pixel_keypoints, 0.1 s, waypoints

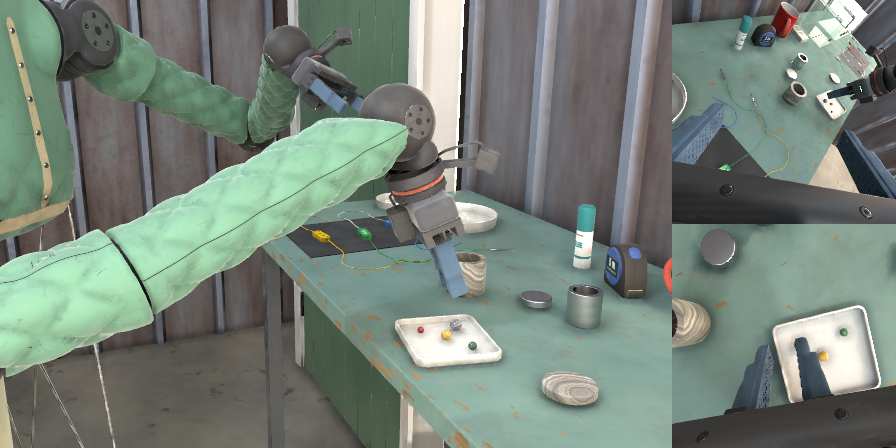R 142 69 864, 36 88 31, 14 27 -95, 24. L 39 -183 1179, 61 63 -49, -56 -10 -82, 110. Camera 372, 0 -96 -28

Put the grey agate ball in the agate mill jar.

R581476486607598488618619487 L480278500500321500542347500
